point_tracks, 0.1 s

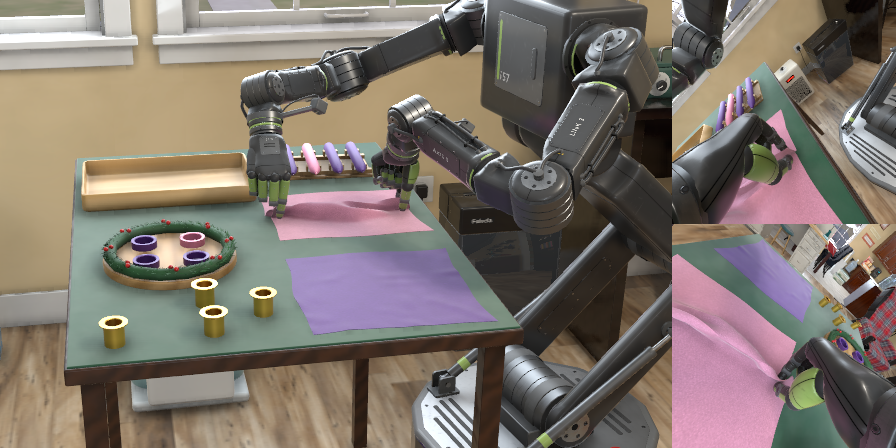R -104 -23 1936, -2 92 38, 17 38 -91, 0, tips 16 37 123, 17 52 123, 6 45 62, -10 43 56, -22 42 51. L 121 -37 1978, -2 92 38, 16 38 -91, 0, tips 16 -42 121, 16 -57 124, 6 -45 63, -10 -43 56, -22 -42 51. Base. Camera 720, 1 -93 -38
0: (277.0, 147.1, 1.890)
1: (276.6, 208.5, 1.945)
2: (277.9, 212.5, 1.927)
3: (0.016, 0.037, 0.123)
4: (0.017, 0.052, 0.123)
5: (0.006, 0.045, 0.062)
6: (-0.010, 0.043, 0.056)
7: (-0.022, 0.042, 0.051)
10: (403.6, 140.6, 1.932)
11: (401.9, 204.8, 1.969)
12: (399.5, 200.8, 1.987)
13: (0.016, -0.042, 0.121)
14: (0.016, -0.057, 0.124)
15: (0.006, -0.045, 0.063)
16: (-0.010, -0.043, 0.056)
17: (-0.022, -0.042, 0.051)
base: (0.000, 0.000, 0.000)

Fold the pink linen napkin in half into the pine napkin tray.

0: (277.2, 145.5, 1.888)
1: (276.9, 207.1, 1.943)
2: (278.2, 211.1, 1.924)
3: (0.017, 0.046, 0.120)
4: (0.018, 0.047, 0.121)
5: (0.006, 0.045, 0.063)
6: (-0.011, 0.043, 0.056)
10: (403.7, 138.9, 1.930)
11: (402.1, 203.2, 1.966)
12: (399.8, 199.4, 1.984)
13: (0.016, -0.046, 0.120)
14: (0.017, -0.049, 0.122)
16: (-0.010, -0.044, 0.056)
17: (-0.021, -0.041, 0.051)
